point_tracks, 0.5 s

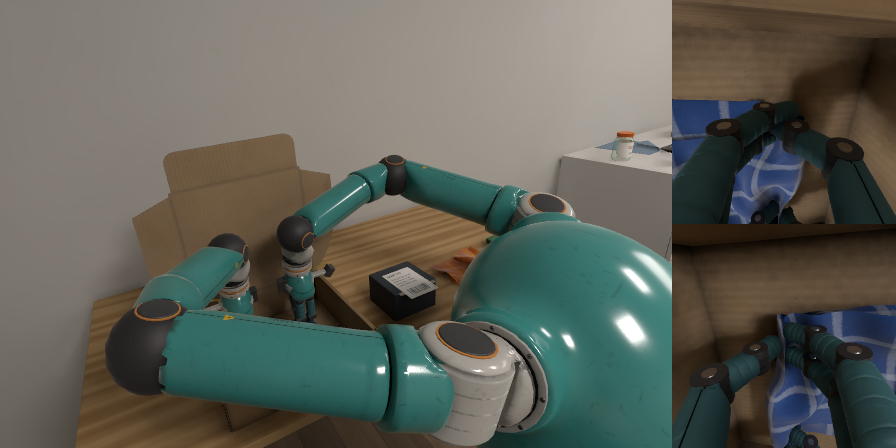R -81 214 871, -1 83 56, 48 49 -73, 0, tips 0 -10 147, 12 7 148, -12 7 149. L -199 248 818, -1 83 55, -47 -49 73, 0, tips 0 -5 141, 12 3 144, -12 -7 146. Base. Camera 1362, -9 -92 -39
0: (297.0, 277.2, 0.804)
1: (297.5, 313.8, 0.878)
2: (301.1, 319.7, 0.863)
3: (0.000, -0.010, 0.147)
4: (0.012, 0.007, 0.148)
5: (-0.012, 0.007, 0.149)
10: (234.9, 297.9, 0.752)
11: (240.9, 335.3, 0.826)
12: (243.6, 342.0, 0.811)
13: (0.000, -0.005, 0.141)
14: (0.012, 0.003, 0.144)
15: (-0.012, -0.007, 0.146)
base: (0.000, 0.000, 0.000)

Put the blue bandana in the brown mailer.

0: (296.0, 276.1, 0.807)
1: (293.2, 307.5, 0.895)
2: (304.0, 325.0, 0.851)
3: (0.000, -0.031, 0.146)
4: (0.012, 0.030, 0.146)
5: (-0.012, 0.029, 0.147)
10: (233.8, 297.1, 0.756)
11: (238.1, 328.4, 0.843)
12: (246.0, 347.7, 0.800)
13: (0.000, 0.031, 0.145)
14: (0.012, -0.025, 0.147)
15: (-0.012, -0.030, 0.147)
